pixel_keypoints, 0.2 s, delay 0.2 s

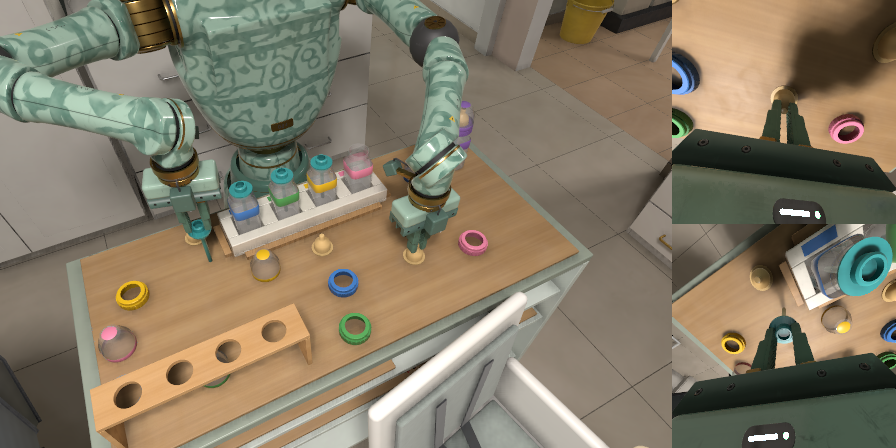R -242 -1 797, 0 65 76, 98 -16 13, 22. L 152 37 858, -1 66 75, 89 -33 30, 10. Base. Camera 725, 0 -65 -76

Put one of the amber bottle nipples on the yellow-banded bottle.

R343422501351500501372496500 L587450489583515489572522491 B500500500
